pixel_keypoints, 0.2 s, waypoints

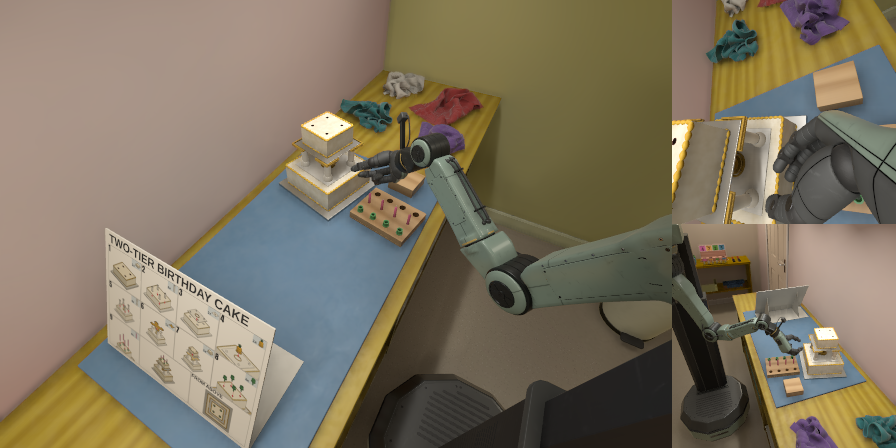R 73 -163 962, -87 12 47, 48 0 88, 27, tips 20 33 149, 31 79 150, 8 79 150, -14 48 80. Base. Camera 790, -1 -66 -75

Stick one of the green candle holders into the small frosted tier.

R561401498521424501526422500t500500500i500500500m500500500r500500500 B500500500
